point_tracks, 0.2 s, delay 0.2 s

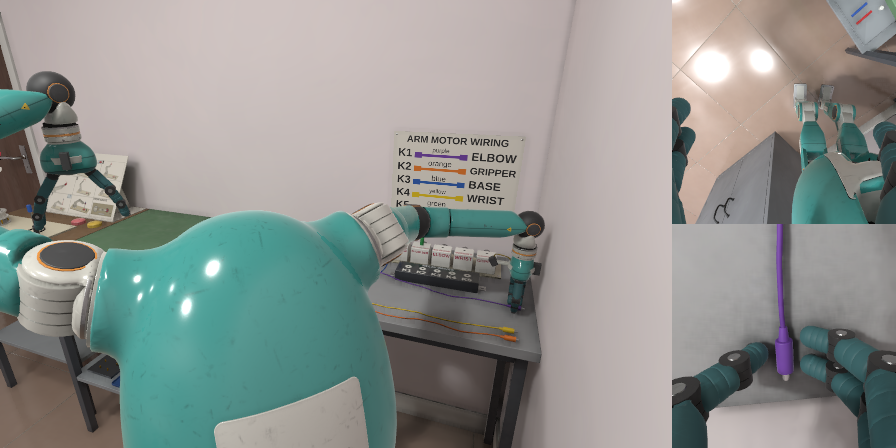R 492 220 1118, 0 93 37, 42 -33 84, 23, tips 0 -20 145, 12 20 147, -12 19 147. L -507 -18 813, 1 93 37, 91 -16 39, 126, tips 0 75 145, 12 -74 147, -12 -74 147. Base. Camera 1453, -1 -93 -36
0: (520.7, 264.0, 1.074)
1: (513.2, 306.9, 1.100)
2: (514.0, 299.1, 1.136)
3: (0.000, -0.020, 0.145)
4: (0.012, 0.020, 0.147)
5: (-0.012, 0.019, 0.147)
10: (66.8, 154.7, 0.768)
11: (122.5, 208.6, 0.841)
12: (38.7, 220.0, 0.784)
13: (0.000, 0.075, 0.145)
14: (0.012, -0.074, 0.147)
15: (-0.012, -0.074, 0.147)
base: (0.000, 0.000, 0.000)

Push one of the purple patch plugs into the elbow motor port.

0: (520.3, 265.3, 1.076)
1: (513.0, 307.6, 1.104)
2: (513.7, 300.7, 1.135)
3: (0.000, -0.016, 0.145)
4: (0.012, 0.015, 0.146)
5: (-0.012, 0.015, 0.147)
10: (66.8, 154.8, 0.768)
11: (122.5, 208.7, 0.841)
12: (38.7, 220.1, 0.784)
